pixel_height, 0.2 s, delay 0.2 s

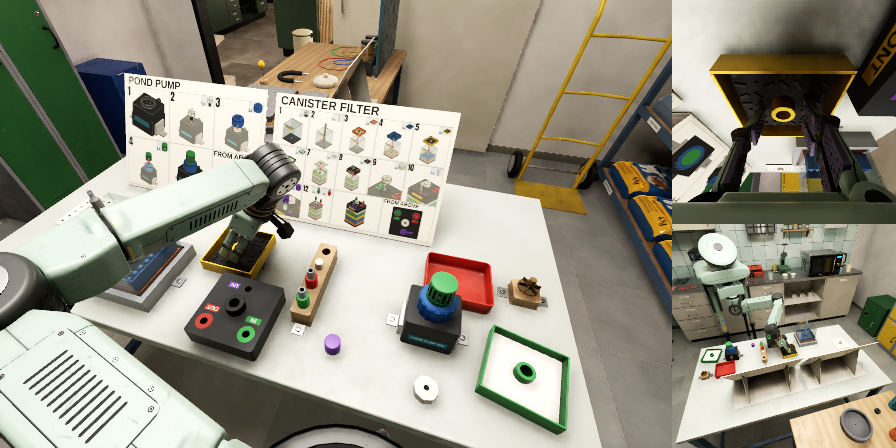R -216 514 477, -46 88 14, -30 0 -95, 48. Base. Head 0 44. Camera 557, 0 69 73, 100 0 0

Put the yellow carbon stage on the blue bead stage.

R237243043500500500452 B500500500
